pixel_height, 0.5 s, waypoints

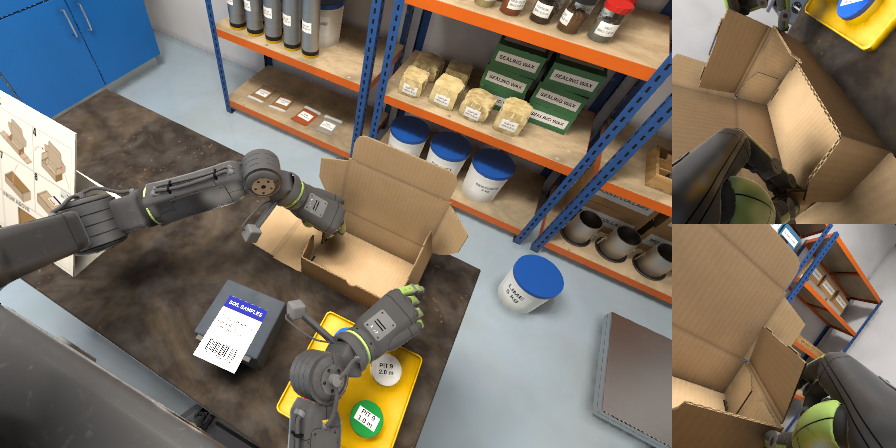R 166 625 274, 48 77 42, 62 -64 46, 23, tips 15 31 126, 14 93 126, 6 44 72, -9 41 64, -22 39 57. L 29 656 460, 16 92 35, -92 1 38, 0, tips 15 -40 124, 24 -50 126, 7 -52 125, -10 -43 56, -22 -42 51. Base. Camera 702, 6 81 59, 100 -7 0

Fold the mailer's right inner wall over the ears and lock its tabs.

R398306070499452495499t500500500i500500500m500500500r500500499l500500500 L326231042499500501500t506463479i492524487m498510495r500500500l501501501 B500500500
